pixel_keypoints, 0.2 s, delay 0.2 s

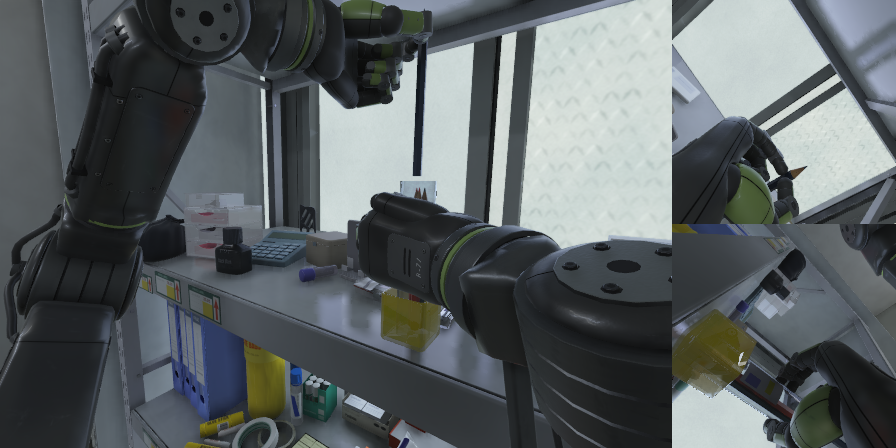R 87 13 325, 39 -21 90, -92 -5 39, 32, tips 15 23 124, 24 69 125, 6 70 125, -10 43 56, -22 42 51. L 94 -182 300, 100 -6 7, 8 10 -99, 0, tips 18 -35 106, 19 -54 108, 7 -44 66, -10 -42 58, -22 -41 53. Camera 1495, 0 -99 -14

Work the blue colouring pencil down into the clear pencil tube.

R553577501595518509560515492t500511498i500494499m500495498r500500500l500500500 L472258505594247497585262512t501496499i501504499m500500500r500500500l500500500
